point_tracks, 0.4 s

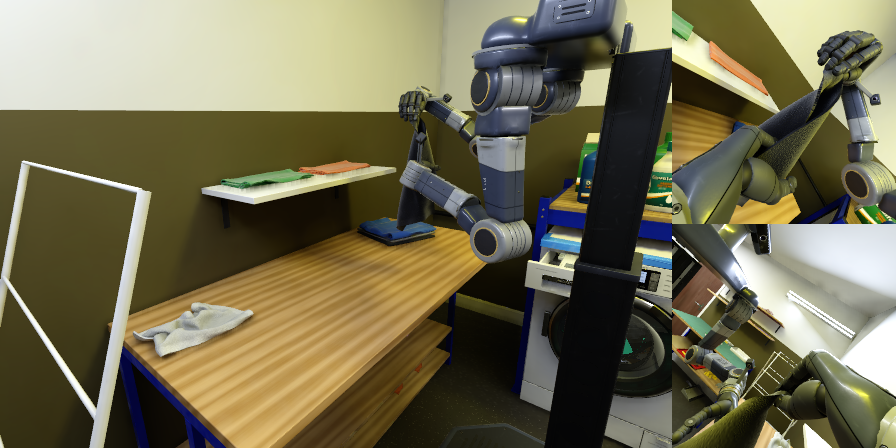R 259 -347 1168, -22 89 -39, -29 -45 -85, 0, tips 14 40 125, 19 53 126, 5 51 125, -13 47 121, -27 49 109. L 319 -185 1166, 82 -8 57, 57 21 -79, 15, tips 16 -32 125, 21 -62 126, 4 -62 126, -13 -64 122, -28 -66 110. Base. Camera 1354, -3 -96 -28
0: (418.4, 90.3, 1.215)
1: (413.9, 119.6, 1.176)
2: (413.3, 115.4, 1.160)
3: (0.014, 0.040, 0.125)
4: (0.019, 0.053, 0.126)
5: (0.005, 0.051, 0.125)
6: (-0.013, 0.047, 0.121)
7: (-0.027, 0.049, 0.109)
10: (406.6, 166.2, 1.097)
11: (436.4, 167.2, 1.152)
12: (428.1, 166.3, 1.180)
13: (0.016, -0.032, 0.125)
14: (0.021, -0.062, 0.126)
15: (0.004, -0.062, 0.126)
16: (-0.013, -0.064, 0.122)
17: (-0.028, -0.066, 0.110)
base: (0.000, 0.000, 0.000)

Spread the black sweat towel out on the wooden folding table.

0: (418.4, 90.3, 1.215)
1: (413.9, 119.6, 1.177)
2: (413.3, 115.3, 1.160)
3: (0.019, 0.072, 0.110)
4: (0.020, 0.033, 0.118)
5: (0.005, 0.043, 0.121)
7: (-0.027, 0.048, 0.109)
10: (406.6, 166.2, 1.097)
11: (434.7, 167.0, 1.158)
12: (429.8, 166.5, 1.174)
13: (0.015, -0.041, 0.124)
14: (0.021, -0.053, 0.125)
15: (0.004, -0.052, 0.125)
16: (-0.013, -0.056, 0.122)
17: (-0.028, -0.056, 0.110)
